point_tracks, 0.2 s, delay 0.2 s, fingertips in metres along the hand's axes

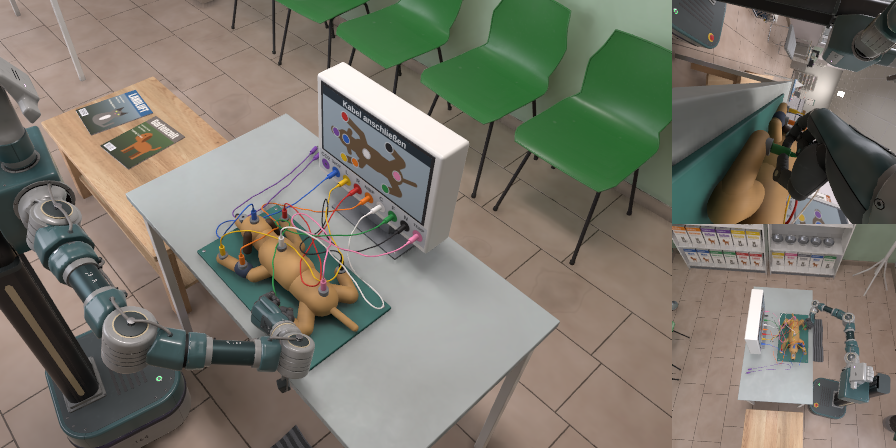R -134 190 1376, 25 -32 91, -95 -26 17, 1, tips 18 35 106, 18 58 108, 6 45 62, -10 43 56, -22 42 51. Base. Camera 1209, 0 -67 -74
0: (259.2, 327.8, 1.267)
1: (282.3, 304.6, 1.375)
2: (274.1, 302.1, 1.378)
3 thumb: (0.018, 0.035, 0.106)
4 index: (0.018, 0.058, 0.108)
5 middle: (0.006, 0.045, 0.062)
6 ring: (-0.010, 0.043, 0.056)
7 little: (-0.022, 0.042, 0.051)
base: (0.000, 0.000, 0.000)

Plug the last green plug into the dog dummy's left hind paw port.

0: (259.4, 328.0, 1.268)
1: (283.6, 305.1, 1.375)
2: (273.2, 301.9, 1.379)
3 thumb: (0.017, 0.030, 0.106)
4 index: (0.018, 0.063, 0.108)
5 middle: (0.006, 0.045, 0.063)
6 ring: (-0.010, 0.043, 0.055)
